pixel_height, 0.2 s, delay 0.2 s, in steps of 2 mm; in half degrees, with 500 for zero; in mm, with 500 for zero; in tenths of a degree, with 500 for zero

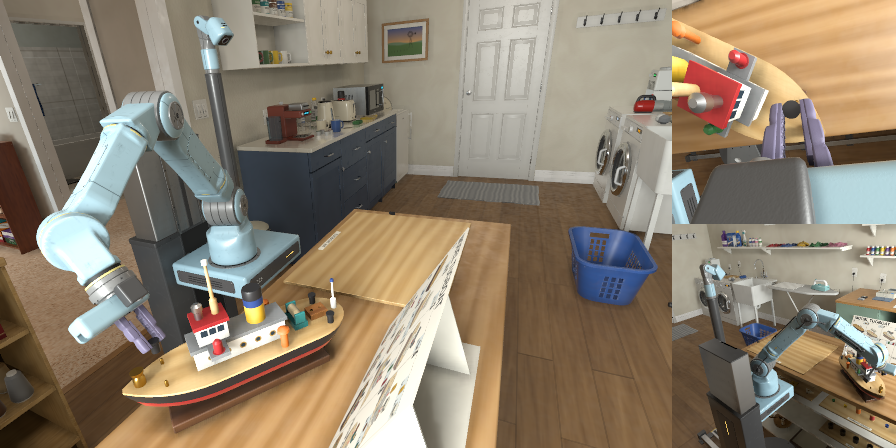R -311 373 476, 55 81 -23, -41 2 -91, 15. Base. Camera 1390, -2 39 92, 100 6 0

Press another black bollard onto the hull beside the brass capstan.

R160359485500500500485 B500500500
